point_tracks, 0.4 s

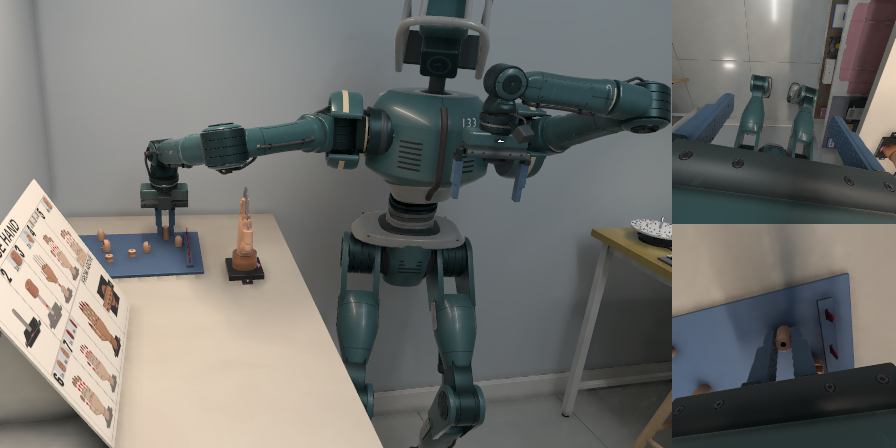R -431 15 1468, -11 88 45, 96 -2 27, 17. L 286 -59 1109, -7 94 34, -100 -5 -8, 110. Base. Camera 586, 7 -94 -34
0: (163.3, 185.5, 1.413)
1: (157.0, 229.0, 1.463)
2: (172.2, 228.6, 1.473)
10: (495.4, 130.0, 1.067)
11: (451.5, 190.4, 1.103)
12: (517.7, 194.0, 1.114)
base: (0.000, 0.000, 0.000)

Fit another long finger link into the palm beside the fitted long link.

0: (167.8, 161.5, 1.382)
1: (162.9, 206.8, 1.433)
2: (175.0, 206.6, 1.440)
